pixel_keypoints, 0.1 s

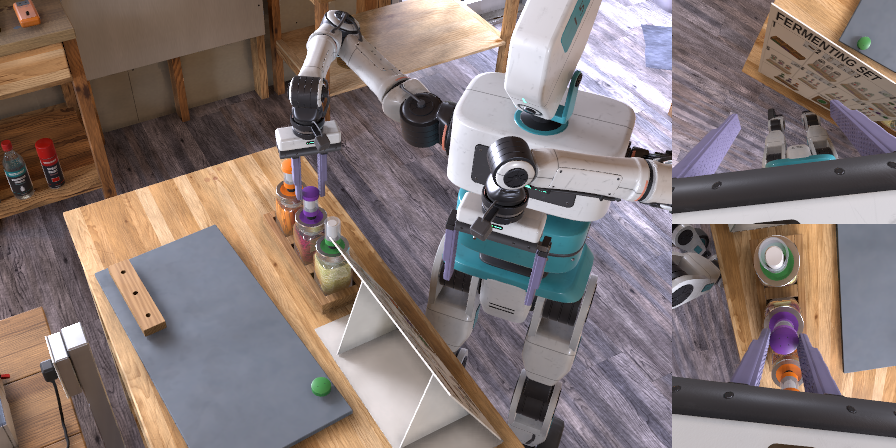R -56 -72 1755, 1 72 69, -97 16 -16, 39. L 255 99 1340, 1 72 69, -91 -28 30, 128. Base. Camera 1374, -1 -72 -69

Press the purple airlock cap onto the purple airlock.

R472391504485452503462458504 L660510500
